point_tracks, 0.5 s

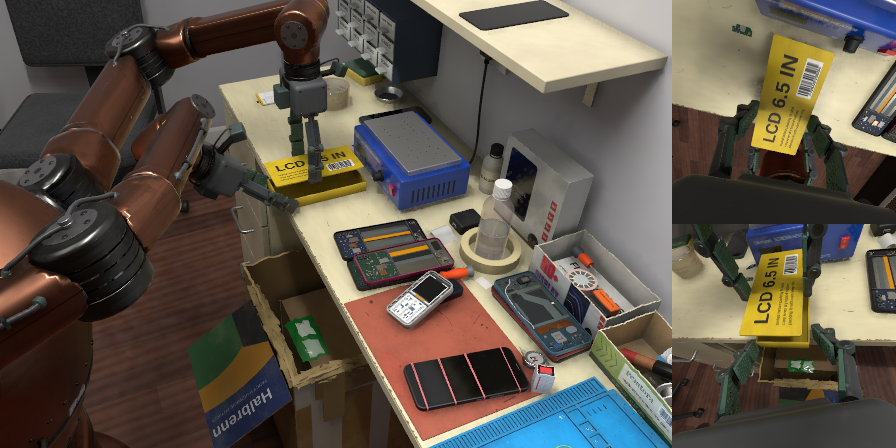R -119 -62 1175, 60 23 77, 61 49 -62, 93. L -58 -123 1177, 1 77 64, 38 59 -72, 84. Camera 722, 0 -77 -64
0: (228.0, 172.9, 1.083)
1: (258.0, 178.2, 1.210)
2: (289.8, 204.9, 1.140)
10: (302.7, 104.1, 1.101)
11: (314.7, 173.8, 1.140)
12: (296.2, 146.3, 1.214)

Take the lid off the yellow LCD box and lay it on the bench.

0: (215.3, 180.2, 1.036)
1: (245.6, 182.8, 1.169)
2: (283.2, 215.6, 1.088)
10: (288.3, 73.8, 1.192)
11: (300.6, 138.1, 1.234)
12: (282.6, 116.7, 1.302)
